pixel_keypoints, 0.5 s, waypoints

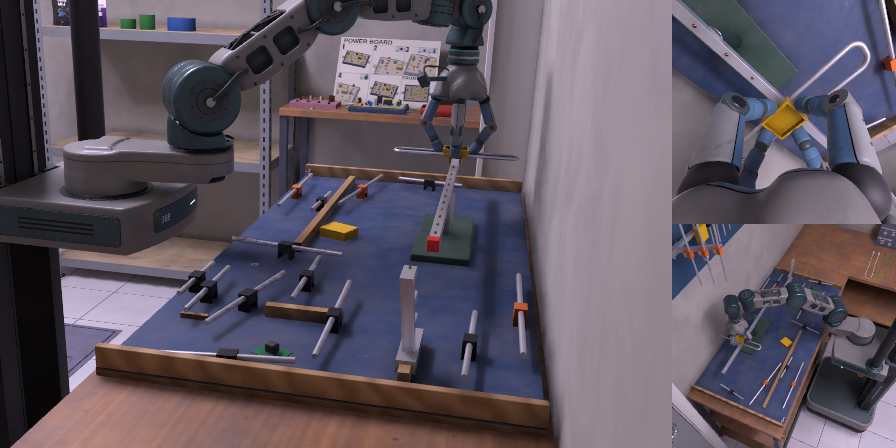R 236 -152 1479, -3 95 30, 20 -28 94, 34, tips 0 -26 157, 31 0 157, 0 28 157, -32 0 157. Base. Camera 445, 3 -96 -29

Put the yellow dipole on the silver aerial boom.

R620300501616394506616389497t500513495i480500492m500482492r519500493 B500500500
